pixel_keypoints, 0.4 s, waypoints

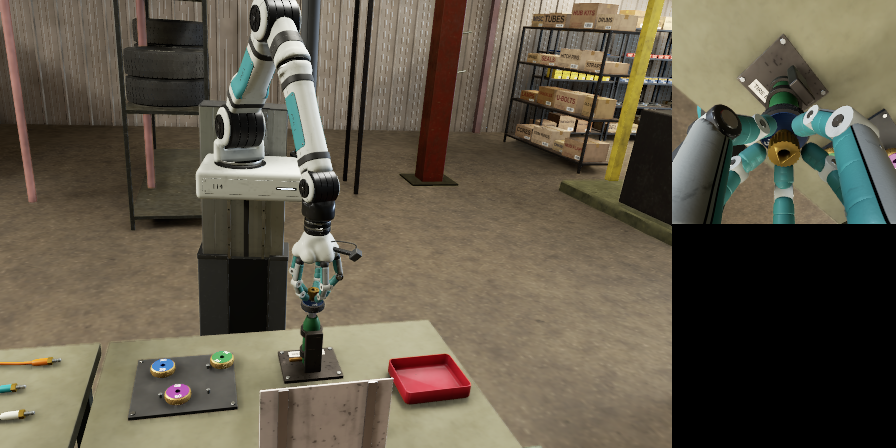R -51 155 1232, -6 93 35, -99 -1 -16, 32, tips 0 -24 146, 24 -7 146, 14 19 147, -14 19 147, -23 -8 146. Base. Camera 786, 6 -93 -35

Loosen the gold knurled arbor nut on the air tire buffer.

R480527500487605484467593516t500501500i500500500m500500500r500500500l499499500 B500500500
